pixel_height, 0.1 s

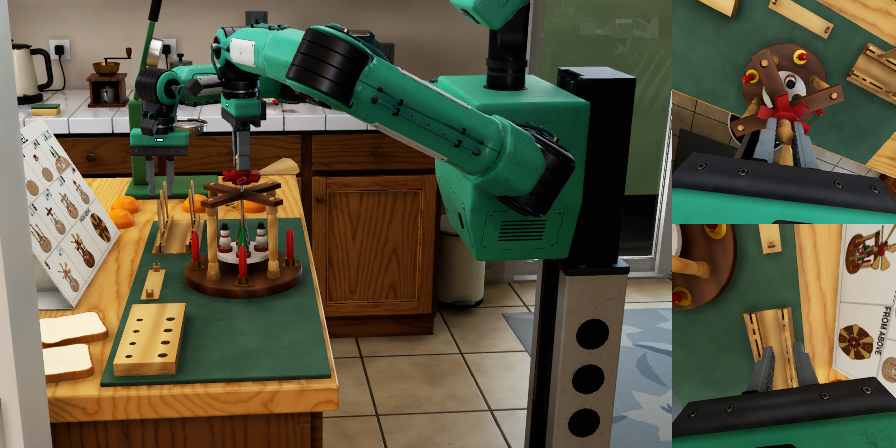R -353 493 1770, -3 100 -3, -99 -3 -14, 24. L -171 397 1616, -1 100 -1, -34 1 94, 20. Base. Camera 632, 0 30 95, 100 -1 0

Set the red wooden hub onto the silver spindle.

R158189137502504497500 L241161235500500500490
